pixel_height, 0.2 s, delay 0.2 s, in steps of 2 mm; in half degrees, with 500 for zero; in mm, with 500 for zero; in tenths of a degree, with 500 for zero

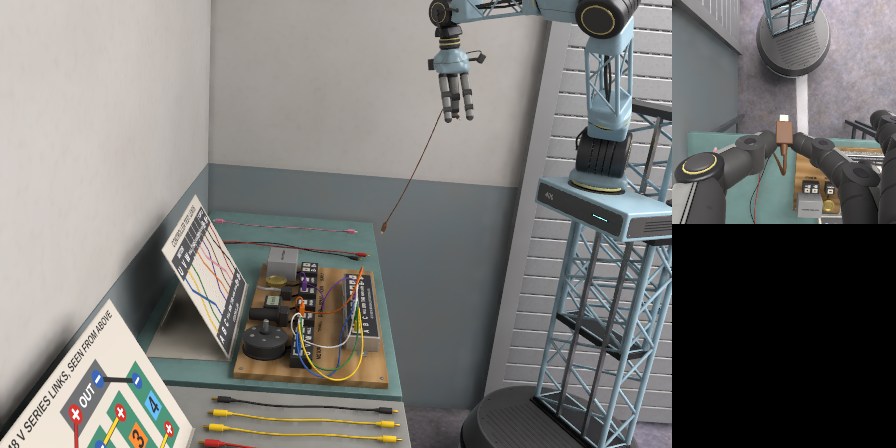R 369 271 1920, 19 98 1, 1 0 -100, 11, tips 0 -18 175, 30 96 176, 0 16 178, -30 94 177. Base. Camera 1612, 3 32 95, 100 -8 0

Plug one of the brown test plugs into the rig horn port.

R453144622499500491489t500521490i500500500m500467481r500500500 B500500500
